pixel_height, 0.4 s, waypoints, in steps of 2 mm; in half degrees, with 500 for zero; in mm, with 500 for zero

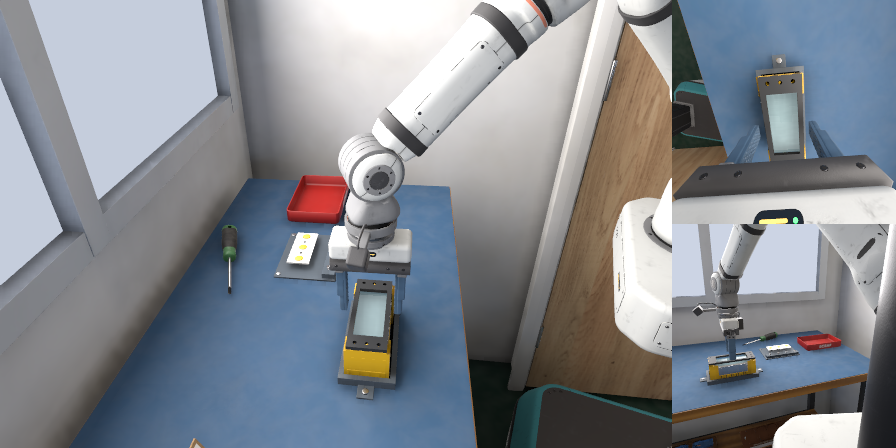R 37 484 538, 1 100 0, -99 1 15, 70. Camera 1371, -2 54 84, 100 3 0

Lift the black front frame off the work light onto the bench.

R370308437
